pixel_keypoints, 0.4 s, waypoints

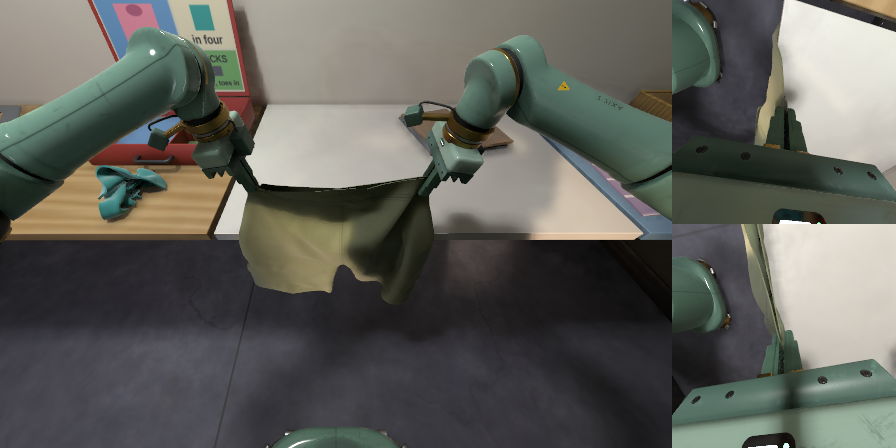R 179 -73 479, -17 56 81, -1 -83 56, 4. L -170 -79 472, 18 56 81, 1 -82 57, 4. Base. Head 0 50. Camera 448, 0 -64 -76

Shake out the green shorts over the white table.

R615364567584442556582434549 L388357570421426557418441551
